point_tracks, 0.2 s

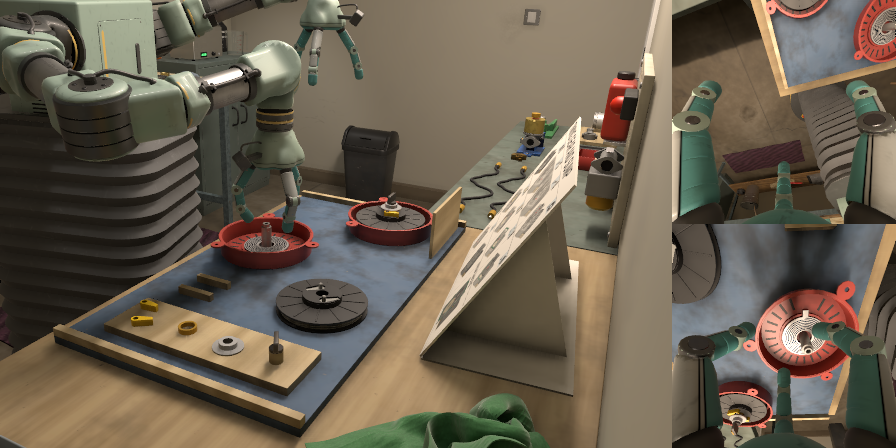R -103 -15 995, -4 93 37, -52 -33 79, 72, tips 0 -44 147, 38 22 146, -38 22 147. L -29 -314 1229, -3 93 37, -20 36 -91, 142, tips 0 82 147, 71 -41 147, -71 -41 147. Base. Camera 452, 3 -93 -37
0: (274.0, 144.9, 0.951)
1: (286.7, 223.4, 0.958)
2: (262.7, 205.8, 1.031)
3: (0.000, -0.044, 0.147)
4: (0.038, 0.022, 0.146)
5: (-0.038, 0.022, 0.147)
10: (322.1, 11.9, 1.185)
11: (311.8, 77.9, 1.155)
12: (329.0, 68.4, 1.303)
13: (0.000, 0.082, 0.147)
14: (0.071, -0.041, 0.147)
15: (-0.071, -0.041, 0.147)
base: (0.000, 0.000, 0.000)

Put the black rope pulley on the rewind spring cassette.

0: (293.7, 154.9, 0.884)
1: (309.2, 239.1, 0.891)
2: (278.6, 219.7, 0.963)
3: (0.000, -0.045, 0.147)
4: (0.039, 0.022, 0.146)
5: (-0.040, 0.022, 0.147)
10: (322.3, 12.0, 1.184)
11: (311.9, 78.0, 1.155)
12: (329.1, 68.4, 1.303)
